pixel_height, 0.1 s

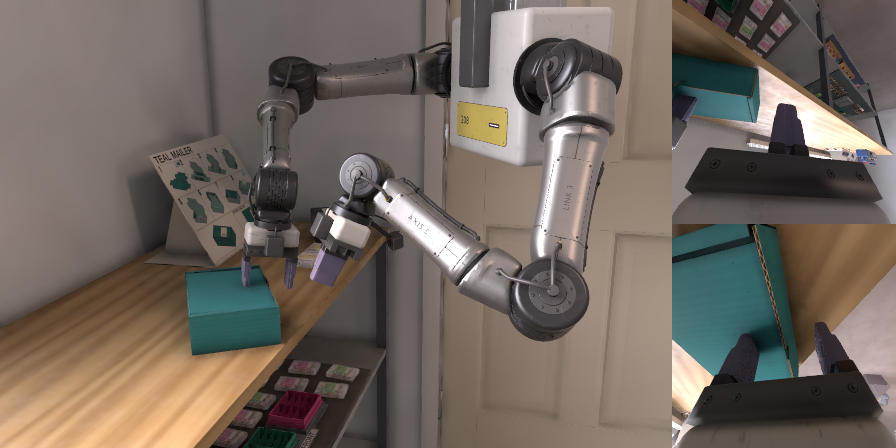R -139 408 1143, -14 99 -4, 96 15 25, 70. L -28 347 981, -42 90 -11, 26 0 -97, 0. Base. Camera 483, -1 26 97, 100 2 0

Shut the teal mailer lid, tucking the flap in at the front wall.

R266276078500500502499 L323275136500500500501 B500500500
